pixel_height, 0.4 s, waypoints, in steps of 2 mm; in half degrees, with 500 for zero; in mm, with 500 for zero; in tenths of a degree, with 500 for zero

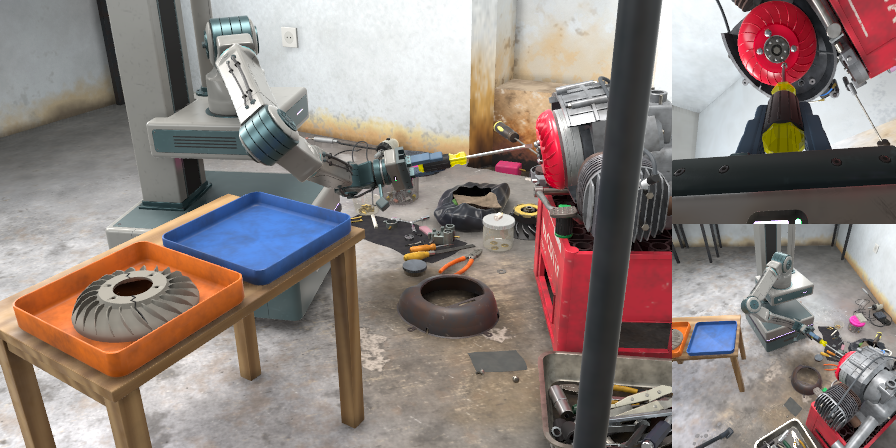R 209 580 1589, 97 -19 -12, 22 82 53, 31. Base. Camera 952, -2 42 91, 100 6 0

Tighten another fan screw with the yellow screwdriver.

R438162185391521514490 B500500500
